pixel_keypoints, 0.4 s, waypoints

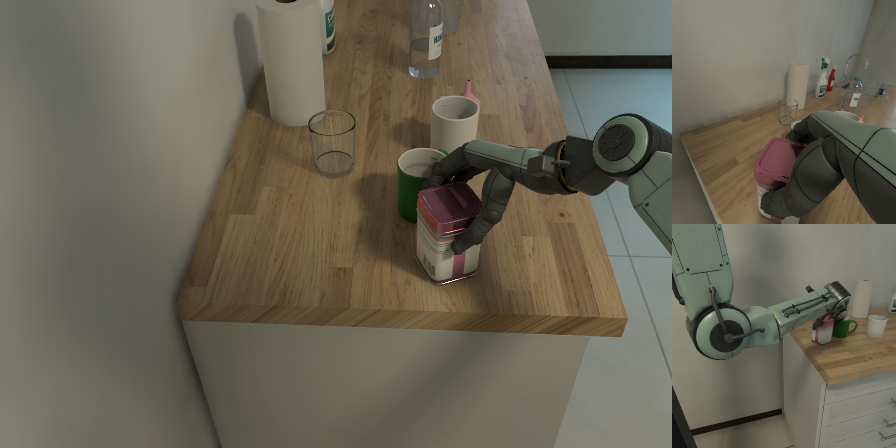R 153 -8 890, -51 70 51, -34 -70 63, 71, tips 22 9 149, 27 100 150, 5 98 149, -16 95 145. Camera 1589, -5 -75 -66

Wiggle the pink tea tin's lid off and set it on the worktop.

R646382483625524493593454501t498496500i500506500m500506500r500506500
